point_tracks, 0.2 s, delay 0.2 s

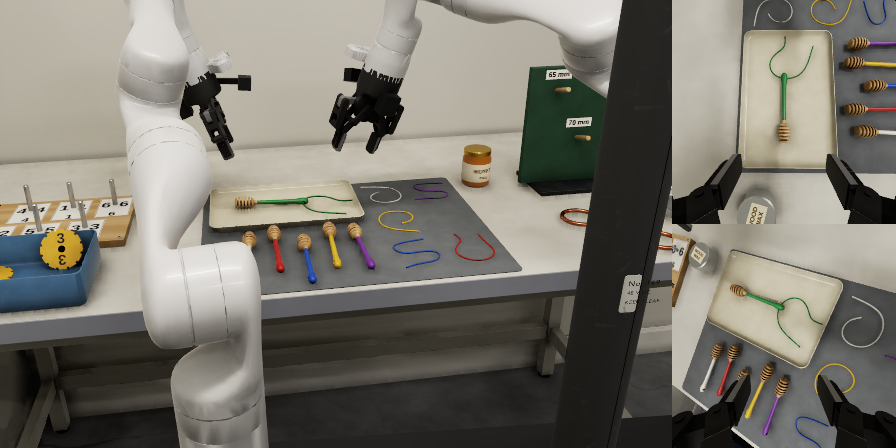R 37 -151 1232, -33 82 47, 82 0 57, 71. L -212 -154 1292, 35 82 45, 16 43 -89, 85. Camera 1348, -1 -91 -42
0: (378.2, 82.2, 1.175)
1: (335.0, 139.9, 1.206)
2: (374.2, 143.2, 1.258)
10: (198.8, 87.7, 1.238)
11: (226.3, 153.0, 1.245)
12: (225.7, 135.7, 1.339)

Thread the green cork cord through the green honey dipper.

0: (378.0, 83.9, 1.177)
1: (331.7, 141.3, 1.203)
2: (377.3, 144.9, 1.264)
10: (199.0, 88.7, 1.239)
11: (226.3, 153.9, 1.246)
12: (225.9, 136.8, 1.340)
